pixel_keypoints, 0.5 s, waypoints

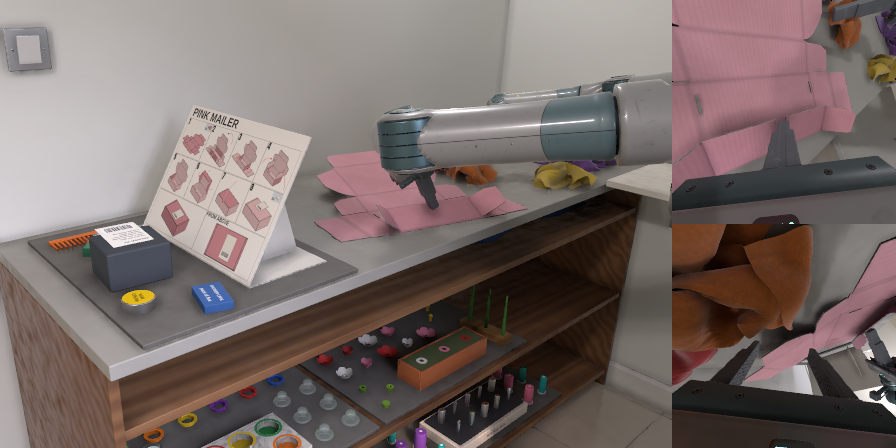R 292 -175 1846, -76 64 -13, 14 -3 -99, 90. L 235 -52 1563, 36 63 68, 81 -58 11, 0. Base. Camera 1381, 2 -94 -35

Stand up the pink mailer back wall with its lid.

R617375490582418491592411490 L581423502598473500591480500 B501501500
